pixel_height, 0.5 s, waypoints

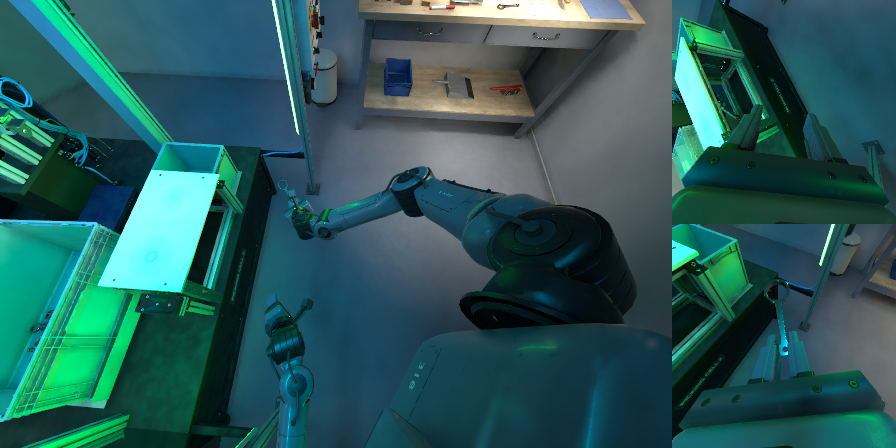R -161 847 478, -32 59 74, 84 -18 51, 16. L -178 817 93, -31 80 52, 51 60 -62, 59. Base. Camera 895, 0 91 42, 100 0 0

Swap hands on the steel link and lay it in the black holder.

R271217032508438493484 L253297067493506502500 B500500500
